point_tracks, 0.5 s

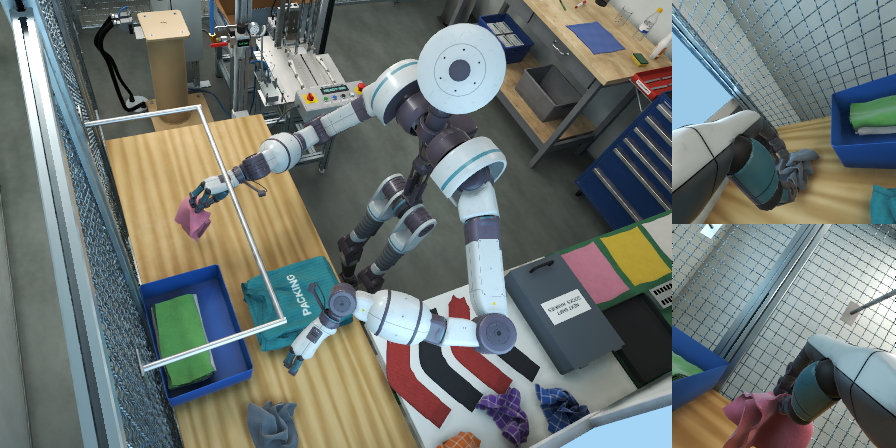R -487 -60 1696, -69 64 35, -52 -9 -85, 0, tips 16 43 153, 31 60 154, 5 63 156. L -118 410 1468, -28 64 72, 50 -54 68, 40, tips 21 -28 153, 30 -88 154, 5 -88 155. Base. Camera 1669, 19 -54 -82
0: (217.8, 183.6, 1.654)
1: (199.5, 206.4, 1.705)
2: (195.2, 205.8, 1.688)
3: (0.016, 0.043, 0.153)
4: (0.031, 0.060, 0.154)
5: (0.005, 0.063, 0.156)
10: (305.6, 338.7, 1.382)
11: (301.6, 349.9, 1.488)
12: (290.8, 364.2, 1.447)
13: (0.021, -0.028, 0.153)
14: (0.030, -0.088, 0.154)
15: (0.005, -0.088, 0.155)
base: (0.000, 0.000, 0.000)

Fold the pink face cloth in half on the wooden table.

0: (211.7, 194.1, 1.698)
1: (189.3, 214.4, 1.734)
2: (185.5, 213.1, 1.716)
3: (0.025, 0.077, 0.139)
4: (0.028, 0.039, 0.144)
5: (0.007, 0.050, 0.149)
10: (305.6, 338.8, 1.381)
11: (301.5, 349.9, 1.488)
12: (290.8, 364.2, 1.447)
